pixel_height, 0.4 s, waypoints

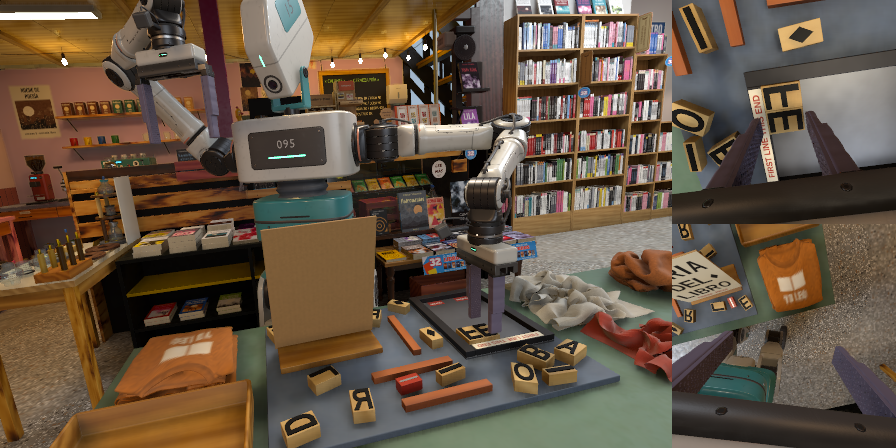R -316 -60 754, 0 100 0, -98 0 19, 128. L 276 358 660, 0 100 0, -21 0 98, 56. Base. Camera 423, -2 20 98, 100 8 0

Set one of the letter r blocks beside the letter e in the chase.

R183134483 L458319089500500500503 B500500500
